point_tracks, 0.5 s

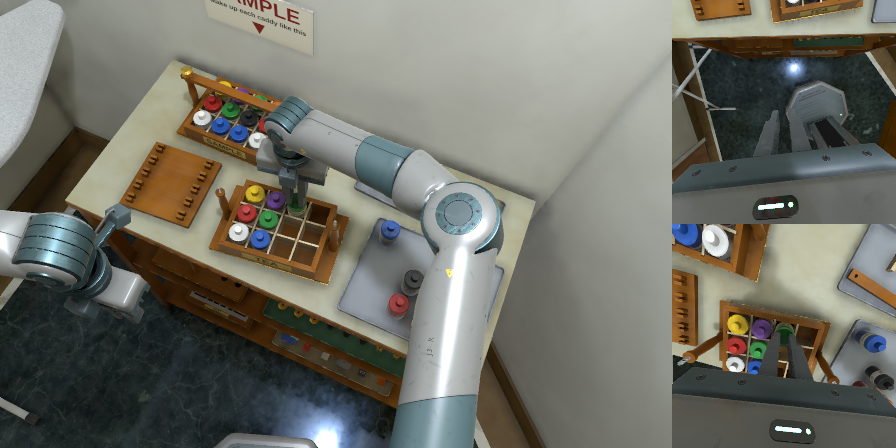R -83 -54 1116, -4 43 90, 97 23 -7, 15. L -331 140 851, -3 43 90, 96 28 -10, 17. Base. Camera 1087, 3 -43 -90
0: (293.0, 166.9, 1.008)
1: (287.0, 195.2, 1.117)
2: (303.0, 199.0, 1.115)
10: (99.5, 286.9, 0.743)
11: (137.7, 314.6, 0.849)
12: (116.2, 307.7, 0.853)
base: (0.000, 0.000, 0.000)

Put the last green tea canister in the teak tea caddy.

0: (293.4, 173.0, 1.027)
1: (290.8, 200.9, 1.136)
2: (299.9, 203.0, 1.135)
10: (99.7, 287.0, 0.742)
11: (137.7, 314.7, 0.849)
12: (116.3, 307.9, 0.853)
